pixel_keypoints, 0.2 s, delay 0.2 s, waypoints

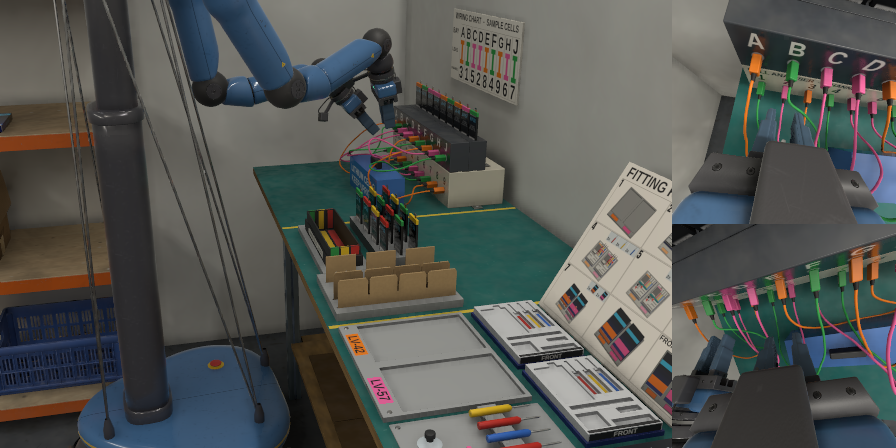R 141 -279 2003, 17 79 58, 20 55 -81, 24. L 106 -280 2168, 64 65 40, 22 34 -91, 24. Base. Camera 622, -1 -94 -35

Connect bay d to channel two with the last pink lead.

R532284483538341482542350480 L496298494525344495521339495 B500501500
